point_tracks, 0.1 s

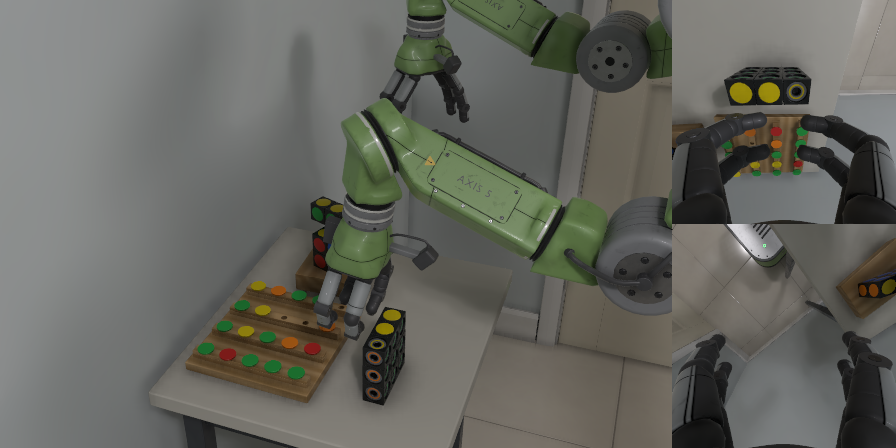R 144 -173 1344, 2 85 52, -87 27 -40, 126, tips 18 -74 147, 18 74 147, -18 74 147, -18 -74 147. L 19 120 1020, -12 84 52, -39 45 -81, 33, tips 18 23 130, 18 -26 134, -18 -23 130, -18 22 130. Base. Camera 1518, -2 -85 -52
0: (423.5, 50.6, 1.281)
1: (456.3, 110.6, 1.373)
2: (383.8, 129.3, 1.314)
3: (0.018, -0.074, 0.147)
4: (0.018, 0.074, 0.147)
5: (-0.018, 0.074, 0.147)
6: (-0.018, -0.074, 0.147)
10: (362.5, 238.8, 0.958)
11: (341.6, 328.8, 0.999)
12: (357.2, 306.3, 1.042)
13: (0.018, 0.023, 0.130)
14: (0.018, -0.026, 0.134)
15: (-0.018, -0.023, 0.130)
16: (-0.018, 0.022, 0.130)
base: (0.000, 0.000, 0.000)

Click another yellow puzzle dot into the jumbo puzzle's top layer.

0: (423.2, 50.8, 1.282)
1: (456.0, 110.7, 1.374)
2: (383.5, 129.4, 1.315)
10: (328.6, 228.0, 0.973)
11: (310.1, 316.2, 1.016)
12: (325.9, 295.3, 1.057)
13: (0.018, 0.023, 0.131)
14: (0.018, -0.023, 0.131)
15: (-0.018, -0.022, 0.130)
